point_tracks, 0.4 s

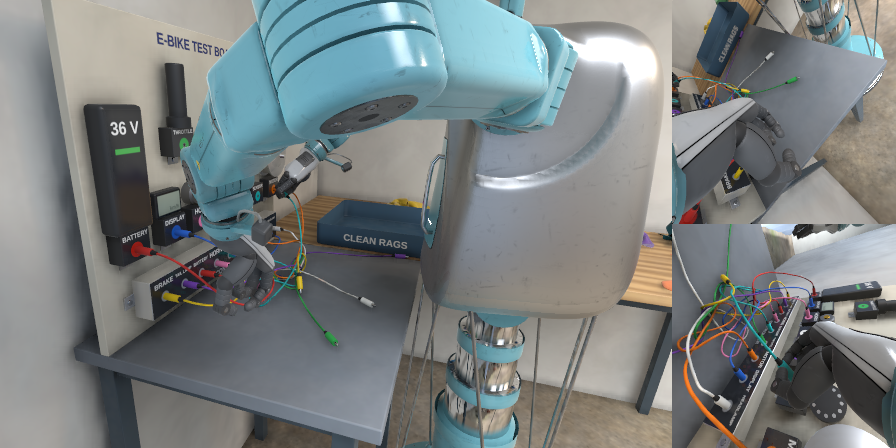R -143 -72 1018, -56 69 46, -40 26 -88, 0, tips 18 36 105, 18 57 107, 6 46 62. L -143 131 557, -30 95 7, -39 -5 -92, 13, tips 18 -28 106, 18 -66 108, 6 -44 74. Base. Camera 429, 4 -95 -30
0: (304.4, 161.1, 0.963)
1: (282.6, 195.1, 1.027)
2: (278.6, 196.6, 1.009)
3: (0.018, 0.036, 0.105)
4: (0.018, 0.057, 0.107)
5: (0.006, 0.046, 0.062)
10: (259.7, 234.7, 0.548)
11: (228.9, 315.6, 0.542)
12: (243.0, 311.9, 0.572)
13: (0.018, -0.028, 0.106)
14: (0.018, -0.066, 0.108)
15: (0.006, -0.044, 0.074)
base: (0.000, 0.000, 0.000)

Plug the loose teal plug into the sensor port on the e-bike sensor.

0: (294.0, 159.8, 0.974)
1: (274.7, 196.6, 1.032)
2: (271.3, 198.2, 1.013)
3: (0.021, 0.057, 0.092)
4: (0.024, 0.037, 0.091)
10: (259.7, 234.8, 0.548)
11: (229.0, 315.7, 0.542)
12: (243.0, 312.0, 0.572)
14: (0.018, -0.067, 0.108)
15: (0.006, -0.044, 0.075)
